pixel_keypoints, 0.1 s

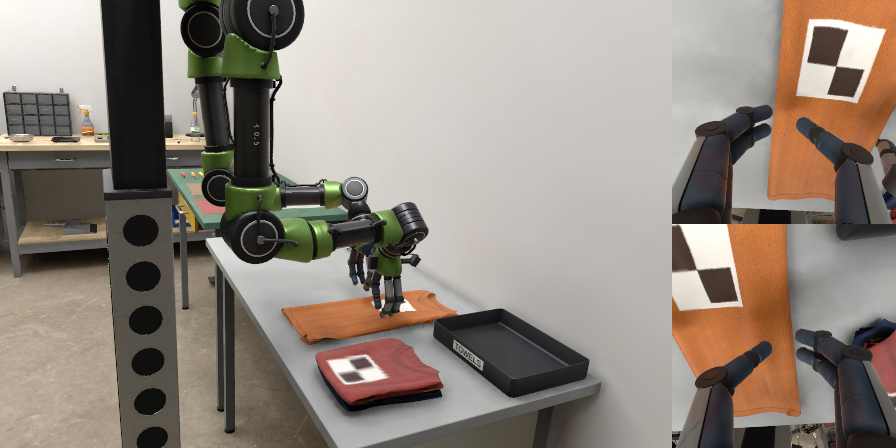R 112 198 1218, -6 96 26, 41 26 -88, 25, tips 0 -22 145, 12 21 147, -12 21 147. L 72 154 1360, -2 96 28, 40 26 -88, 26, tips 0 22 145, 12 -21 146, -12 -21 146. Base. Camera 1372, 5 -96 -27

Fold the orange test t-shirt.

R554551506546615507555627507t500500500i500500501 L524522503527591500517580505t500500500i500500500m500500500 B500500500
